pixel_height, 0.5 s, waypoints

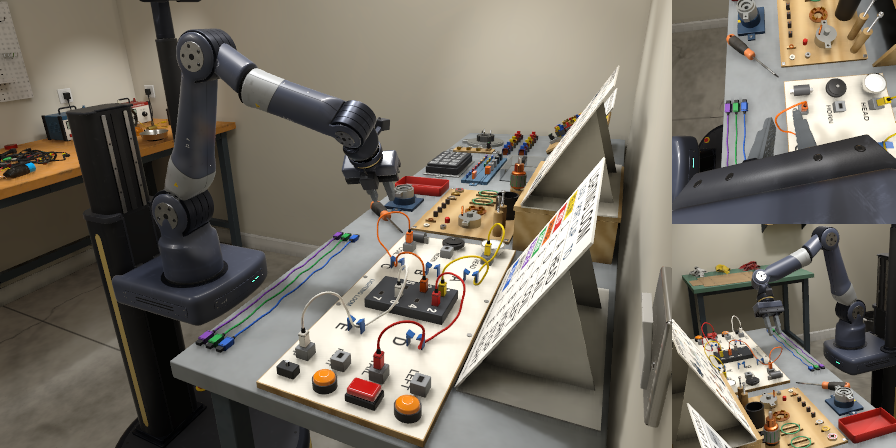R 83 351 1036, 27 81 52, 94 -11 -32, 27. Base. Camera 511, -2 37 93, 100 6 0

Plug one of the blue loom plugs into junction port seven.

R348217078534516496500 B500500500
